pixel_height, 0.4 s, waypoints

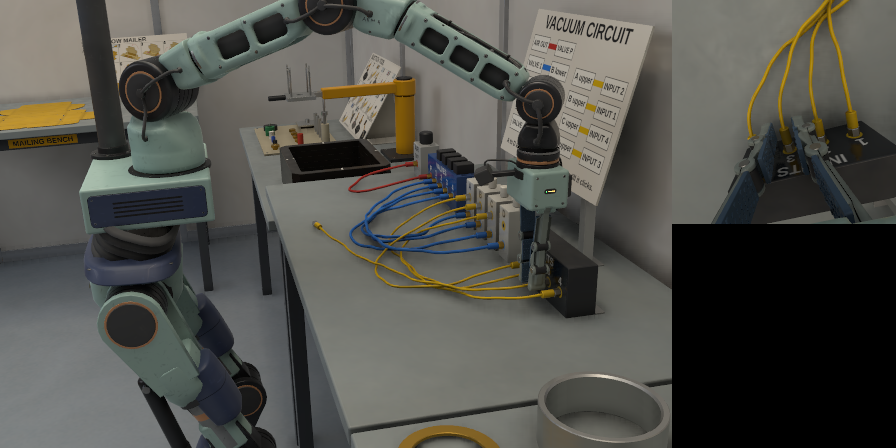R 290 509 1131, -1 100 0, -18 0 98, 22. Base. Camera 564, -2 34 94, 100 5 0

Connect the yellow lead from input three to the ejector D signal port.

R493231112500481499500 B500500500
